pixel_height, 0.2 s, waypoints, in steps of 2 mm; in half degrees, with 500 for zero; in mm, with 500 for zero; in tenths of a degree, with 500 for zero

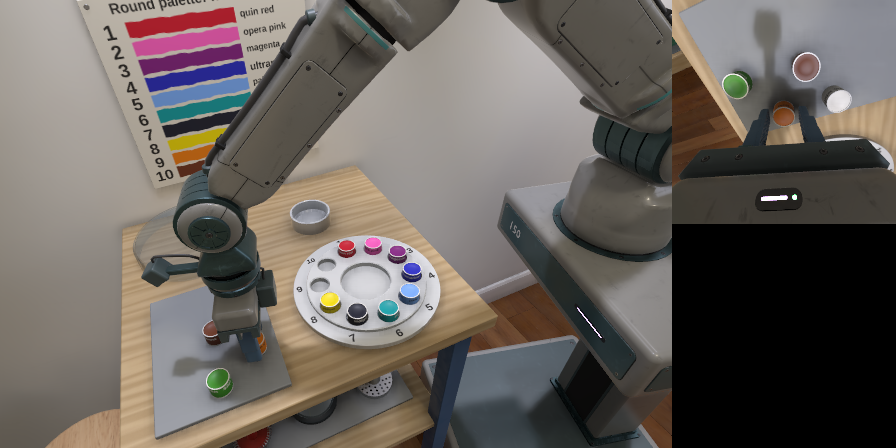R -144 464 329, 0 100 0, -15 0 99, 40. Base. Camera 1317, -4 63 78, 100 6 0

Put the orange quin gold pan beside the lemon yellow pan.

R252337427500500500486 B499500500
